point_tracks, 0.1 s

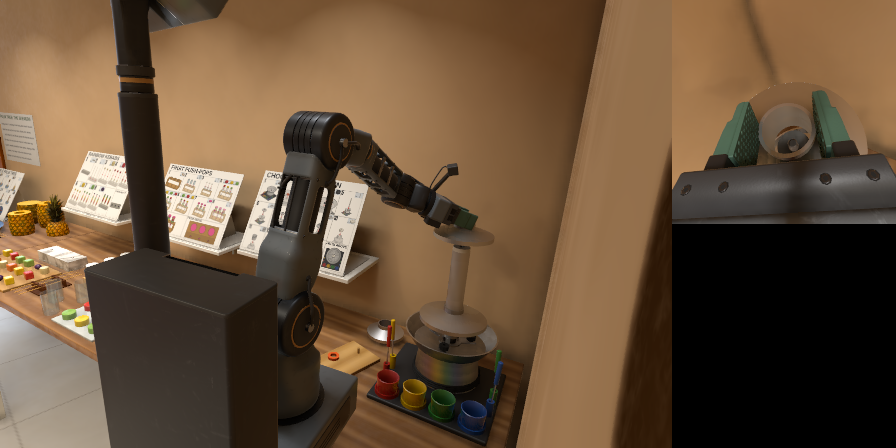R 324 -14 1016, 92 35 16, 6 29 -96, 50. Base. Camera 727, 4 -96 -28
0: (422.0, 200.1, 0.997)
1: (459.7, 213.5, 1.050)
2: (470.0, 221.2, 0.983)
base: (0.000, 0.000, 0.000)

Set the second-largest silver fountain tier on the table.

0: (425.5, 195.9, 0.987)
1: (466.2, 209.9, 1.028)
2: (474.0, 216.5, 0.970)
